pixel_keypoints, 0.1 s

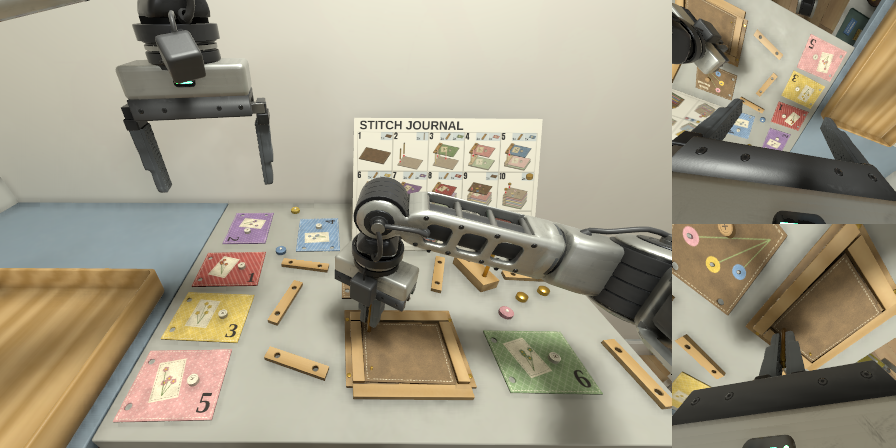R 57 150 479, 0 81 58, 83 32 -45, 7. L -144 -57 350, 0 81 58, -99 10 -14, 110. Base. Head -10 36. Camera 453, 0 -81 -58

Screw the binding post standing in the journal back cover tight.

R539554500530628502537642498 L351258500 B500500500
